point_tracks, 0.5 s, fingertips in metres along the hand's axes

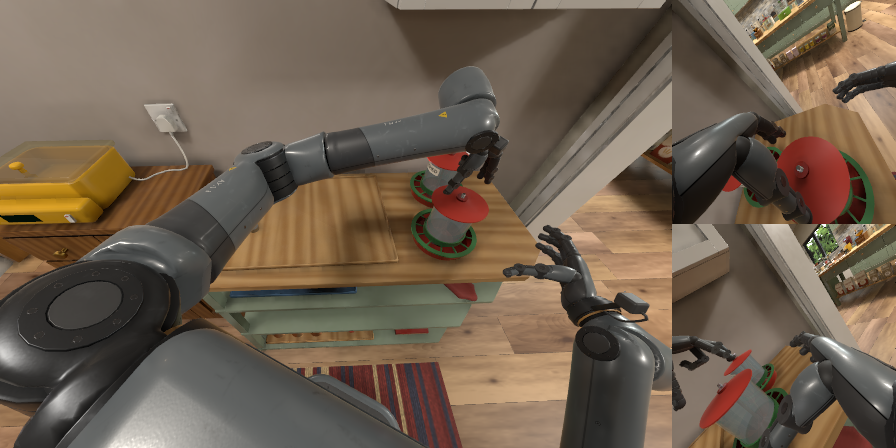R 407 55 499, -58 -42 70, 80 -45 39, 96, tips 17 -36 106, 32 130 106, 6 131 107, -20 130 105. L 312 -98 539, 0 67 74, -90 32 -30, 96, tips 17 13 122, 29 -105 124, 6 -107 125, -13 -40 66. Base. Head 25 49. Camera 1312, 0 -65 -76
0: (596.6, 280.6, 0.415)
1: (507.3, 261.9, 0.476)
2: (533.0, 235.5, 0.521)
3 thumb: (0.017, -0.036, 0.106)
4 index: (0.032, 0.130, 0.106)
5 middle: (0.006, 0.131, 0.107)
6 ring: (-0.020, 0.130, 0.105)
10: (493.1, 132.5, 0.451)
11: (448.4, 188.3, 0.522)
12: (484.2, 175.3, 0.556)
13 thumb: (0.017, 0.013, 0.122)
14 index: (0.029, -0.105, 0.124)
15 middle: (0.006, -0.107, 0.125)
16 ring: (-0.013, -0.040, 0.066)
base: (0.000, 0.000, 0.000)
head: (0.430, 0.862)

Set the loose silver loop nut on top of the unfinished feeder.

0: (573.6, 268.0, 0.434)
1: (490.7, 251.6, 0.496)
2: (516.8, 227.0, 0.541)
3 thumb: (0.017, -0.037, 0.106)
10: (473.0, 128.3, 0.446)
11: (435.9, 183.9, 0.521)
12: (463.2, 173.2, 0.549)
13 thumb: (0.017, -0.006, 0.124)
14 index: (0.027, -0.088, 0.125)
15 middle: (0.006, -0.088, 0.125)
